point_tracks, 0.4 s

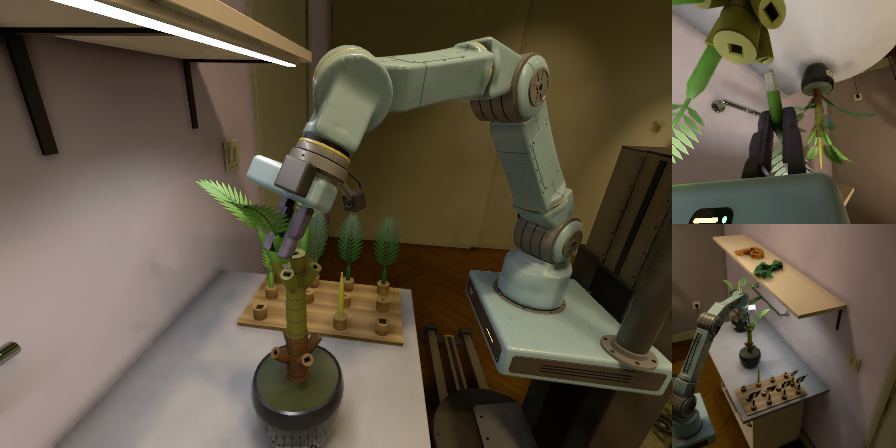R -60 25 363, -40 92 2, 83 37 -43, 11. Base. Camera 1313, 3 -92 -38
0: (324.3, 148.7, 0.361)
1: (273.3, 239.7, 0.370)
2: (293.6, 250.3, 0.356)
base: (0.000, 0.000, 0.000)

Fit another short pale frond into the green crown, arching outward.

0: (323.2, 159.6, 0.371)
1: (276.8, 249.5, 0.378)
2: (289.5, 256.3, 0.369)
